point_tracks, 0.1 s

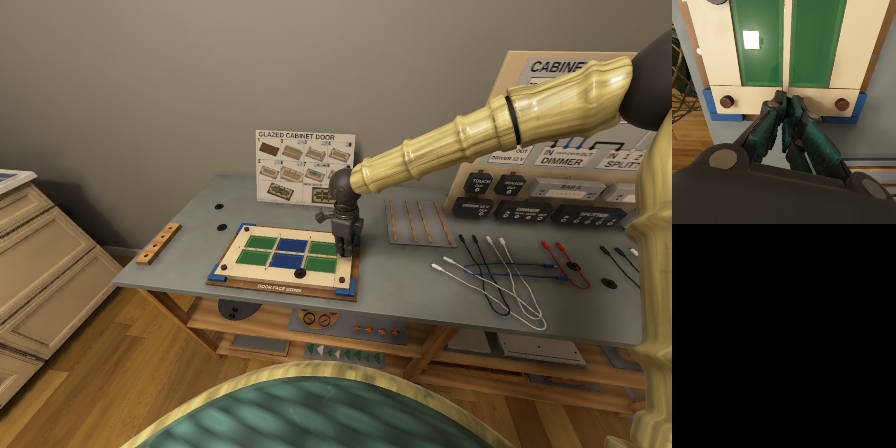R 28 77 704, 1 73 68, 38 -63 68, 7. Base. Camera 618, 0 -73 -68
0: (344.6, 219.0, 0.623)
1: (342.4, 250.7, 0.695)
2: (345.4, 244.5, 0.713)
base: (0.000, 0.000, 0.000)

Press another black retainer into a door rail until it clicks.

0: (341.5, 222.0, 0.632)
1: (339.7, 252.0, 0.706)
2: (342.0, 247.5, 0.720)
